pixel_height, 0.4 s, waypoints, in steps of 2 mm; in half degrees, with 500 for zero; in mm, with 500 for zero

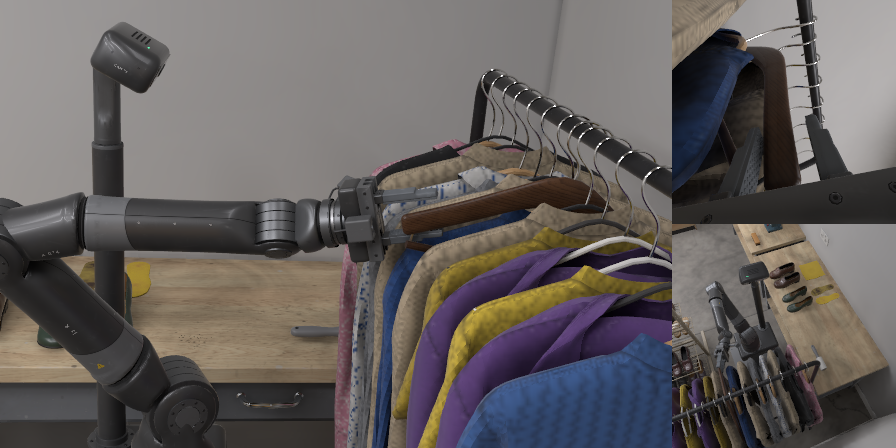R 158 367 1135, 95 -25 -21, -25 -97 -1, 44. Camera 1782, 2 33 94, 100 -7 0

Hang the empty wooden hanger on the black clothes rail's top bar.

R426227696
